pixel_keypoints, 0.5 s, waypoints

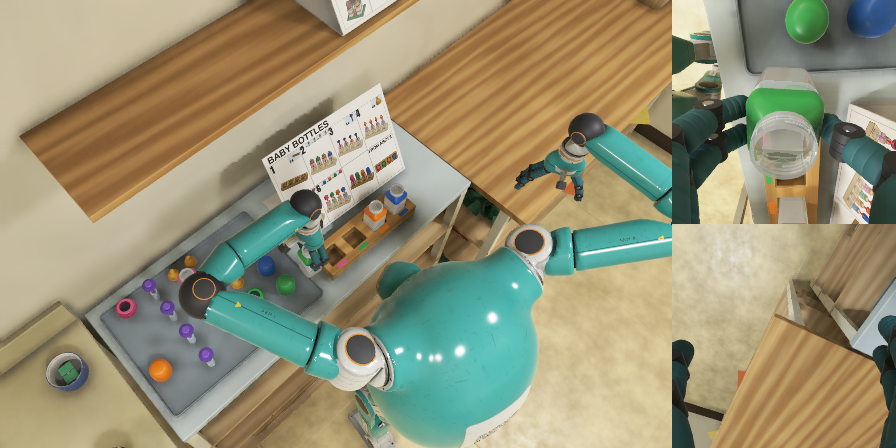R 536 -88 1407, -1 49 87, -95 -27 14, 126, tips 0 -75 146, 12 74 147, -12 74 147. L -68 77 1439, -1 50 86, -60 -69 40, 45, tips 0 31 145, 12 -30 146, -12 -31 147. Base. Camera 1453, 2 -49 -87

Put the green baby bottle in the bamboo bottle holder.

R728405500739457500681435500 L518452548510480542523497548t500484496i500513497m500513497 B500500500
